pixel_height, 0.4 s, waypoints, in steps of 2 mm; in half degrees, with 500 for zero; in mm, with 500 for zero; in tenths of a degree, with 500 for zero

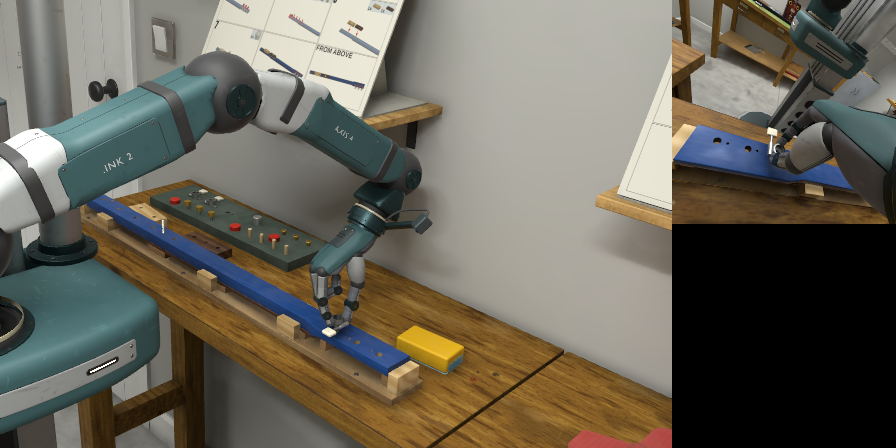R 34 600 1051, 7 98 -17, -89 -2 -45, 5, tips 14 32 124, 16 60 125, 6 45 62. Base. Camera 1547, 2 39 92, 100 -5 0

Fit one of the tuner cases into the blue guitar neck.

R335316471500499500495t503518494i503482493m500499501 B500500500
